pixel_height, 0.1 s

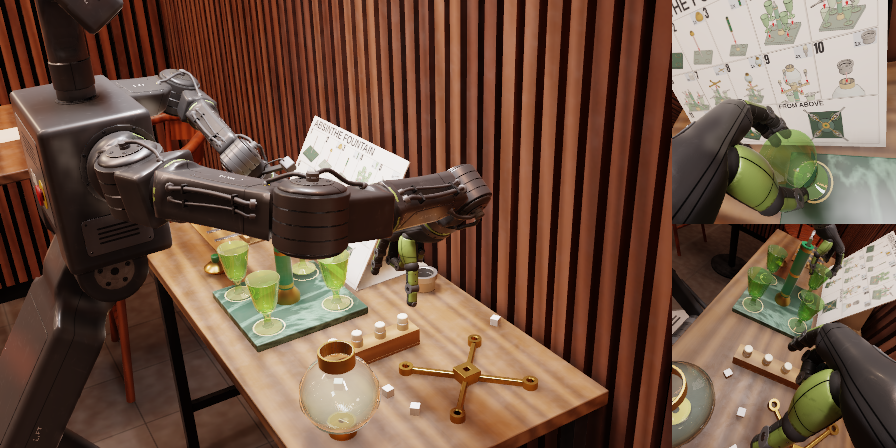R 50 638 1101, -23 97 -11, -44 0 90, 72, tips 15 -12 123, 15 106 123, 6 43 74, -10 40 66, -21 40 59. L -129 726 1519, 17 98 -11, -52 -1 -86, 55, tips 15 -11 125, 24 -82 125, 6 -80 126, -10 -43 56, -22 -42 51. Base. Camera 858, -3 43 90, 100 7 0

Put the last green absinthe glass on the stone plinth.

R392282220500500500500t500501500i501500500m500500501r500500500l500500500 L299230122500500500485t500490499i499504500m500505499r500500500l501500500 B500500500
